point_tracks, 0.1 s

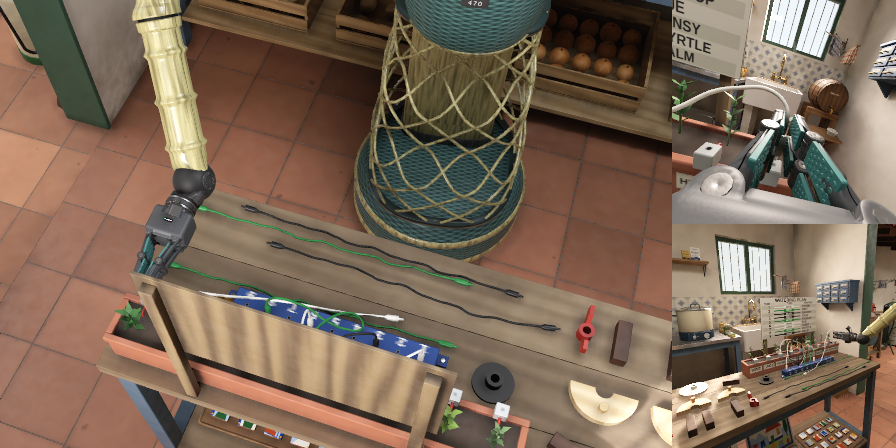R -362 103 1513, -32 83 -46, -95 -27 17, 11. Base. Camera 2308, 0 -52 -85
0: (170.6, 224.9, 1.569)
1: (151.7, 279.5, 1.511)
2: (137.1, 274.9, 1.516)
base: (0.000, 0.000, 0.000)

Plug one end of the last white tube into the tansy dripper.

0: (170.3, 227.0, 1.575)
1: (149.0, 280.6, 1.517)
2: (139.3, 277.6, 1.521)
